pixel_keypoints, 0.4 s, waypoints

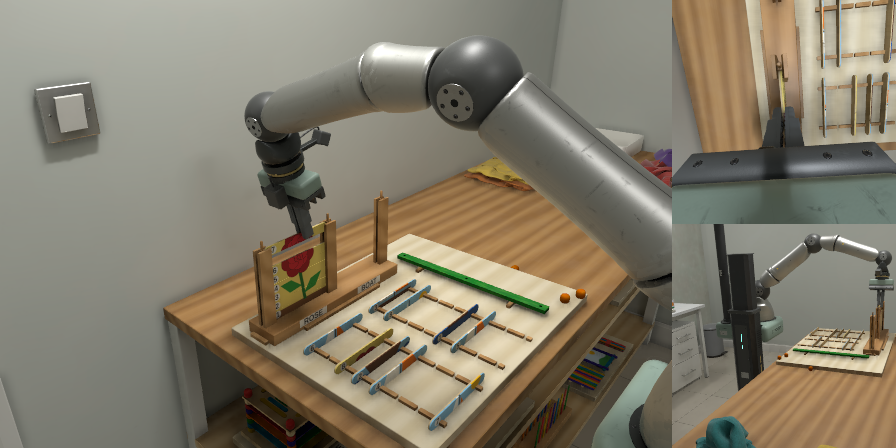R -57 11 974, 21 80 57, 73 26 -63, 3. Base. Camera 593, -2 -92 -40

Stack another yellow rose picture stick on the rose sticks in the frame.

R451442510464522507471526511 B500500500
